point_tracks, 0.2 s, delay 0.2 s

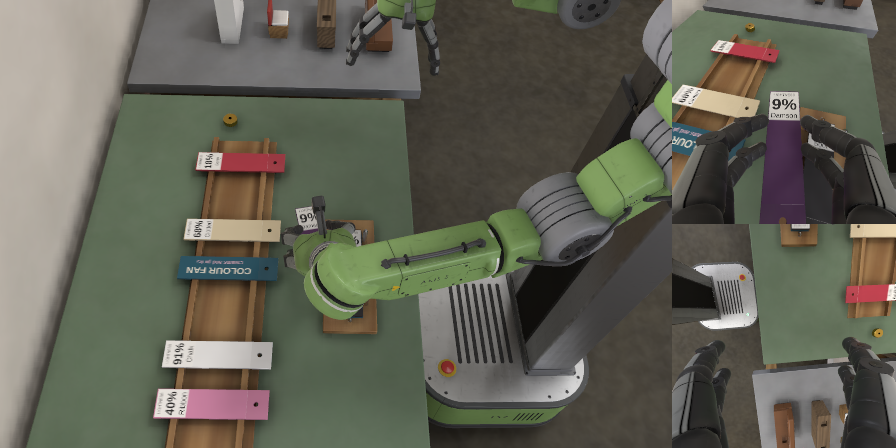R 100 -293 1053, -12 62 78, -99 -9 -8, 126, tips 18 -74 147, 18 74 147, -18 74 147, -18 -74 147. L -34 24 996, -16 -19 97, 98 -15 14, 34, tips 18 25 146, 18 -25 147, -18 -27 147, -18 28 147. Base. Camera 931, 3 -55 -84
0: (406.5, -6.3, 0.960)
1: (432.6, 61.0, 1.059)
2: (350.7, 51.3, 1.047)
3: (0.018, -0.074, 0.147)
4: (0.018, 0.074, 0.147)
5: (-0.018, 0.074, 0.147)
6: (-0.018, -0.074, 0.147)
10: (325.4, 254.9, 0.880)
11: (330.6, 235.0, 1.000)
12: (298.5, 240.1, 0.992)
13: (0.018, 0.025, 0.146)
14: (0.018, -0.025, 0.147)
15: (-0.018, -0.027, 0.147)
16: (-0.018, 0.028, 0.147)
base: (0.000, 0.000, 0.000)

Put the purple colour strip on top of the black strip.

0: (406.6, -6.3, 0.960)
1: (432.5, 61.0, 1.059)
2: (350.7, 51.2, 1.047)
10: (329.1, 268.0, 0.869)
11: (345.1, 248.5, 0.987)
12: (311.9, 248.3, 0.986)
14: (0.018, -0.025, 0.146)
15: (-0.018, -0.011, 0.143)
16: (-0.018, 0.011, 0.142)
